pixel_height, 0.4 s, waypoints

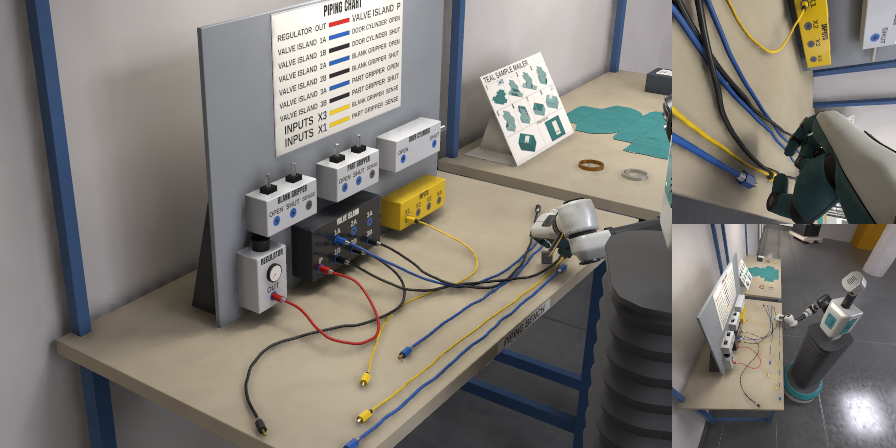R 501 912 1921, 43 77 47, -68 -8 73, 12, tips 17 28 106, 17 66 108, 7 43 74, -10 40 66, -21 39 60. Base. Camera 963, 0 40 92, 100 1 0

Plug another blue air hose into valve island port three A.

R561254042501482488500t500499500i500501500m500500499r500501500l500500500 B500500500
